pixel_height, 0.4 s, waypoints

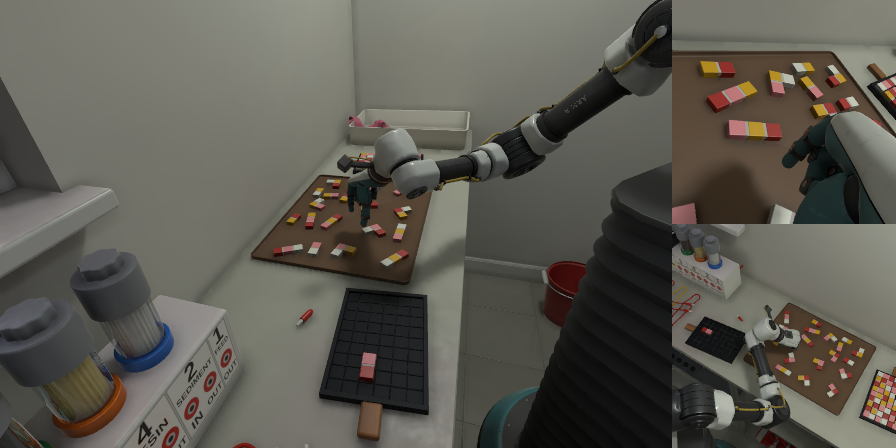R 22 453 759, -14 99 -4, -36 -1 93, 38, tips 15 10 125, 15 84 126, 6 44 74, -10 40 66, -21 39 60. Base. Camera 526, -4 53 85, 100 7 0

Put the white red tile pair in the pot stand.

R354189062500557507501t500500500i500500500m500500499r500500500l500500500 B500500500
